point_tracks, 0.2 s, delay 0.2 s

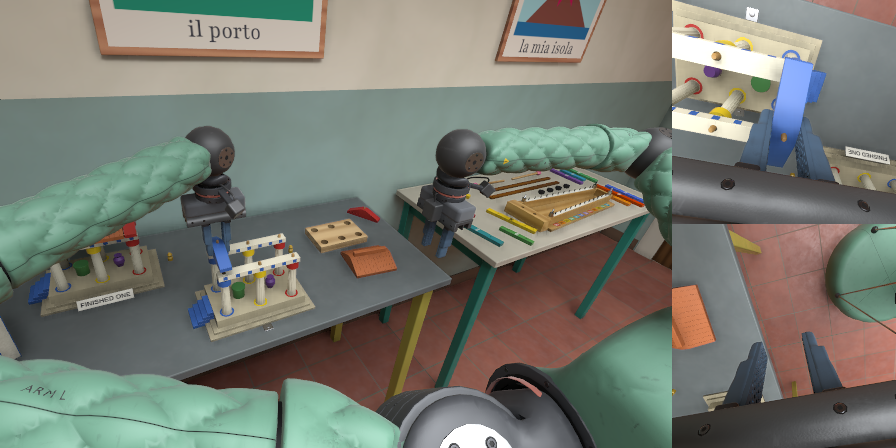R 209 46 793, -9 84 53, 48 50 -72, 36. L -244 47 767, -9 84 53, -87 19 -46, 22. Camera 651, 9 -84 -53
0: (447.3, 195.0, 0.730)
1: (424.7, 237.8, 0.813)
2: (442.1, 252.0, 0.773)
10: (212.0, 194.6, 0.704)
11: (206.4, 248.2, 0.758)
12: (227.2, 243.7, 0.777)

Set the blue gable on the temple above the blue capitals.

0: (447.2, 195.0, 0.730)
1: (424.5, 237.9, 0.813)
2: (442.0, 252.1, 0.773)
10: (212.1, 201.0, 0.711)
11: (211.8, 252.5, 0.770)
12: (222.0, 250.1, 0.780)
